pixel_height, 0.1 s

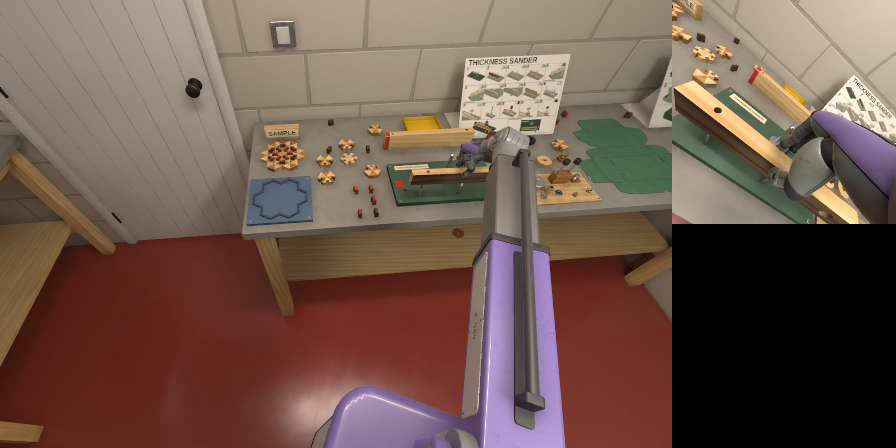R 401 685 735, 0 100 4, -8 -4 100, 18, tips 16 29 121, 24 63 123, 6 62 123, -8 29 64, -17 31 56. Base. Camera 829, 0 80 60, 100 0 0

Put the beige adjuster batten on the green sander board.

R458170131497500500485t503528487i497484495m499485493r500500498l501500501
